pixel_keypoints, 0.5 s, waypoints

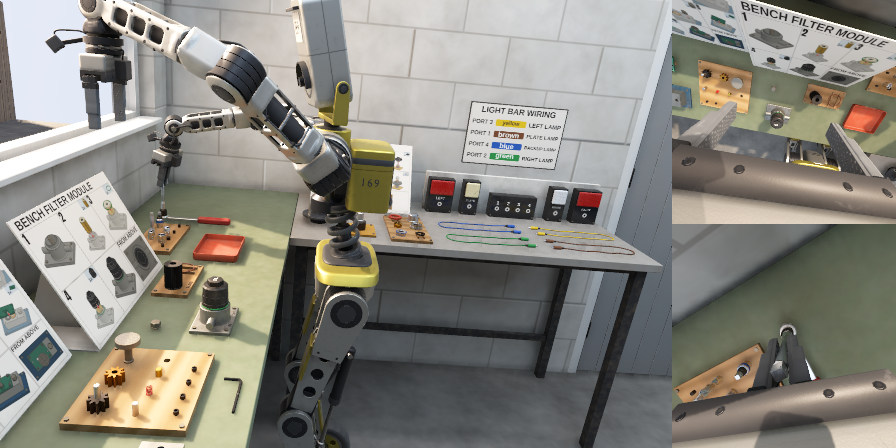R -602 -144 1726, -32 87 37, 26 -29 92, 10. L -449 -207 982, -9 94 32, -2 -32 95, 110. Base. Camera 605, 9 -94 -32

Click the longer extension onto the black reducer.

R333388500322438494331433505 L269246500 B500500500
